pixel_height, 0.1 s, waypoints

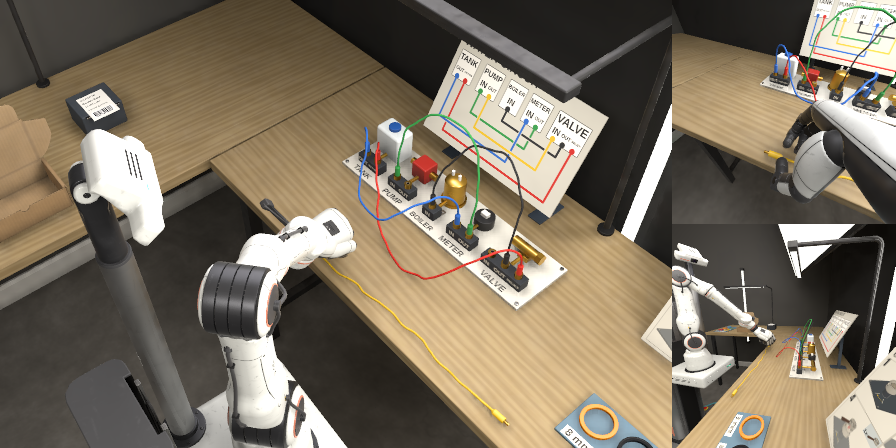R -101 1343 1120, -32 89 31, 74 4 67, 9, tips 24 45 155, 25 89 157, 8 61 105, -14 57 94, -30 55 84. Base. Camera 1373, -2 75 66, 100 3 0

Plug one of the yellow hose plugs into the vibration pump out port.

R309243014501500500501t500499500i500500500m501500500r500500500l500500499 B500500500
